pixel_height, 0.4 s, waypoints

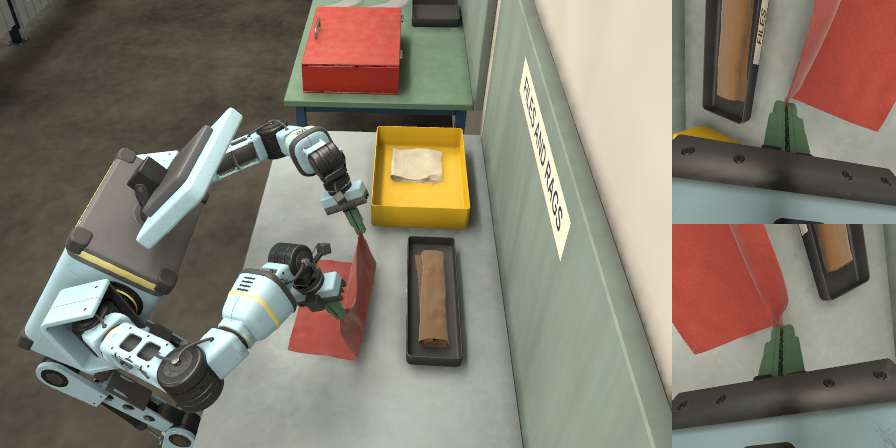R -22 1131 1002, 46 88 8, 87 -43 -24, 2. L 34 1134 1292, 40 89 -24, -90 42 8, 2. Base. Camera 1276, -2 65 76, 100 3 0

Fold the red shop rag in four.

R319318115501502492499 L342234112495499493498
